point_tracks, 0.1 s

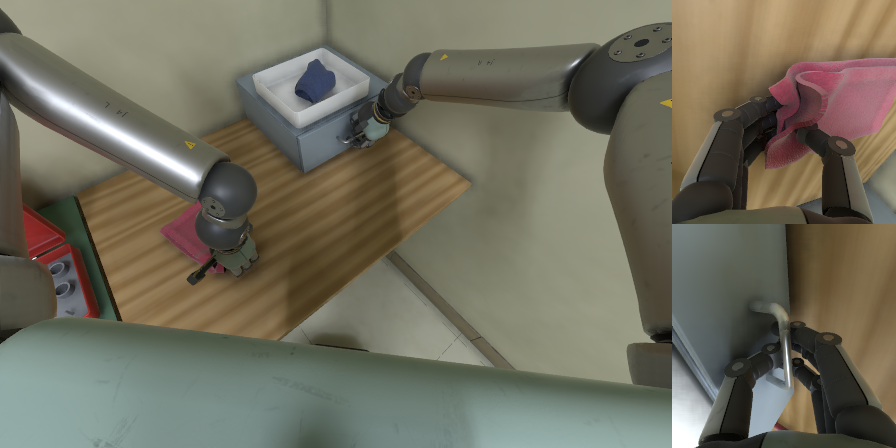R 59 -256 770, -35 8 93, 52 84 12, 0, tips 0 0 142, 23 -5 141, 0 11 147, -23 -5 142. L -239 74 617, -28 31 91, -73 -69 1, 10, tips 0 14 144, 23 -9 145, 0 -14 146, -23 -10 146. Base. Camera 585, 0 -53 -85
0: (375.4, 117.1, 0.658)
1: (353.5, 132.8, 0.769)
2: (357.0, 138.8, 0.771)
3: (0.000, 0.000, 0.142)
4: (0.023, -0.005, 0.141)
5: (0.000, 0.011, 0.147)
6: (-0.023, -0.005, 0.142)
10: (228.6, 242.1, 0.508)
11: (228.6, 250.2, 0.618)
12: (237.8, 258.9, 0.617)
13: (0.000, 0.014, 0.144)
14: (0.023, -0.009, 0.145)
15: (0.000, -0.014, 0.146)
16: (-0.023, -0.010, 0.146)
base: (0.000, 0.000, 0.000)

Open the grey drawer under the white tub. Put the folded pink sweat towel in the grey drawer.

0: (375.9, 116.7, 0.656)
1: (353.8, 132.4, 0.767)
2: (357.4, 138.6, 0.769)
3: (0.000, 0.023, 0.125)
4: (0.023, -0.009, 0.139)
5: (0.000, -0.011, 0.137)
6: (-0.023, -0.011, 0.138)
10: (228.5, 242.2, 0.510)
11: (229.9, 251.7, 0.619)
12: (236.1, 257.5, 0.619)
13: (0.000, 0.011, 0.144)
14: (0.023, -0.010, 0.146)
15: (0.000, -0.010, 0.146)
16: (-0.023, -0.011, 0.146)
base: (0.000, 0.000, -0.001)
